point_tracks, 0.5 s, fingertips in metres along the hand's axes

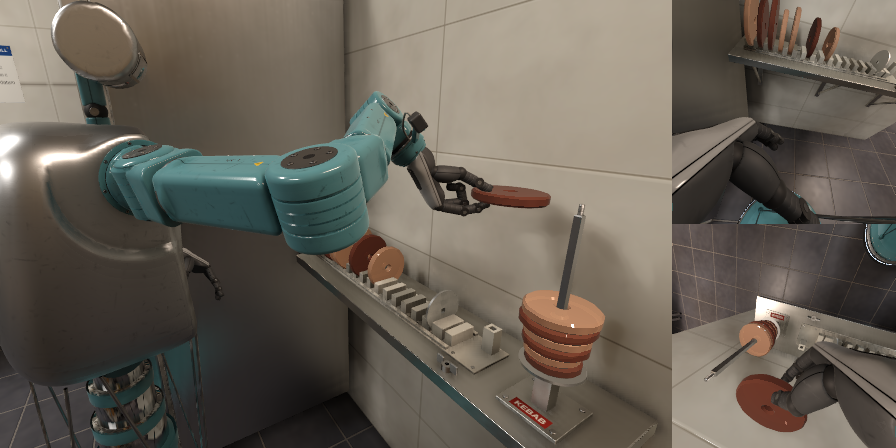R 254 -56 601, 100 7 1, -7 95 29, 0, tips 15 42 123, 15 68 125, 6 45 63. L -362 184 938, 33 82 -46, -60 -20 -78, 96, tips 15 12 123, 21 -106 124, 4 -106 125. Base. Camera 509, -2 -95 -31
0: (413.5, 185.6, 0.599)
1: (484.2, 184.8, 0.598)
2: (482.0, 196.3, 0.604)
3 thumb: (0.015, 0.042, 0.123)
4 index: (0.015, 0.068, 0.125)
5 middle: (0.006, 0.045, 0.063)
10: (193.3, 253.2, 0.994)
11: (179.4, 290.9, 0.893)
12: (218.4, 292.7, 0.983)
13 thumb: (0.015, 0.012, 0.123)
14 index: (0.021, -0.106, 0.124)
15 middle: (0.004, -0.106, 0.125)
base: (0.000, 0.000, 0.000)

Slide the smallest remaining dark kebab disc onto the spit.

0: (443.3, 165.7, 0.521)
1: (524.4, 163.9, 0.521)
2: (521.5, 177.6, 0.527)
3 thumb: (0.021, 0.070, 0.109)
4 index: (0.021, 0.036, 0.112)
10: (193.3, 253.2, 0.994)
11: (179.3, 290.8, 0.893)
12: (218.4, 292.7, 0.983)
